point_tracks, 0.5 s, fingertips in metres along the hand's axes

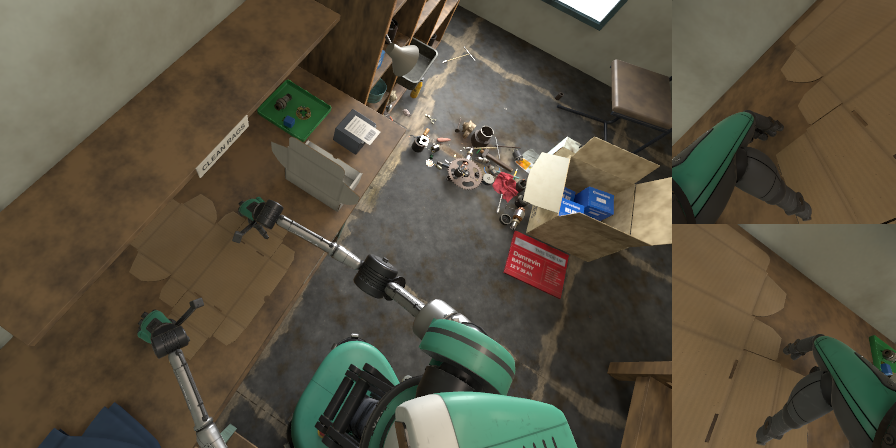R -265 0 1168, -2 43 90, -69 -66 30, 96, tips 15 -12 123, 23 106 124, 6 106 125, -10 40 67, -22 39 60. L -471 294 1024, -6 45 89, 85 49 -19, 96, tips 15 12 123, 21 -106 124, 4 -106 125, -13 -107 122, -28 -104 102. Base. Camera 1965, 13 -37 -92
0: (245.8, 205.2, 1.060)
1: (264.5, 234.8, 1.151)
2: (242.1, 211.3, 1.185)
3 thumb: (0.015, -0.012, 0.123)
4 index: (0.023, 0.106, 0.124)
5 middle: (0.006, 0.106, 0.125)
6 ring: (-0.010, 0.040, 0.067)
7 little: (-0.022, 0.039, 0.060)
10: (152.5, 317.3, 0.917)
11: (184.8, 337.7, 1.012)
12: (153.9, 315.3, 1.035)
13 thumb: (0.015, 0.012, 0.123)
14 index: (0.021, -0.106, 0.124)
15 middle: (0.004, -0.106, 0.125)
16 ring: (-0.013, -0.107, 0.122)
17 little: (-0.028, -0.104, 0.102)
base: (0.000, 0.000, 0.000)

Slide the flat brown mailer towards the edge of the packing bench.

0: (246.4, 204.7, 1.094)
1: (264.6, 233.4, 1.185)
2: (242.8, 210.6, 1.219)
10: (157.5, 313.5, 0.955)
11: (188.2, 333.5, 1.050)
12: (158.3, 311.9, 1.073)
